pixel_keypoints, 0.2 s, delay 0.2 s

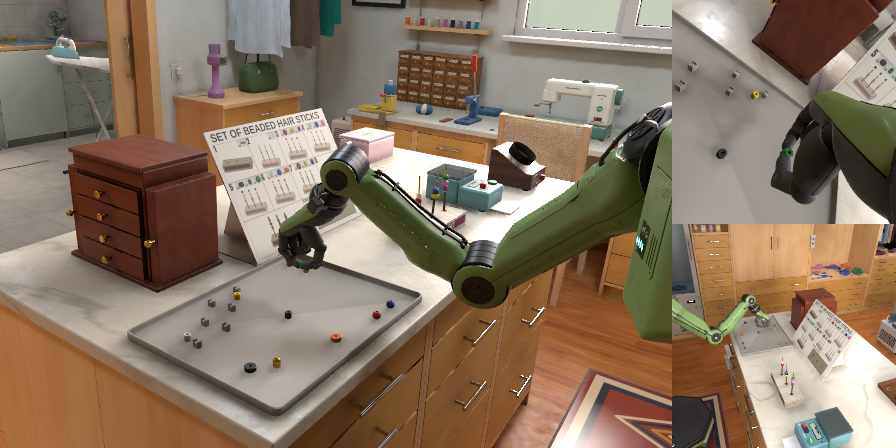R -60 84 1104, 9 94 34, -79 -14 60, 1, tips 18 34 106, 18 57 108, 7 43 66, -10 41 58. Base. Camera 551, 4 -93 -36

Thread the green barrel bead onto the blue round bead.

R485438568497526565493524564t500502499i501497498m500501499r500501499 B500500500
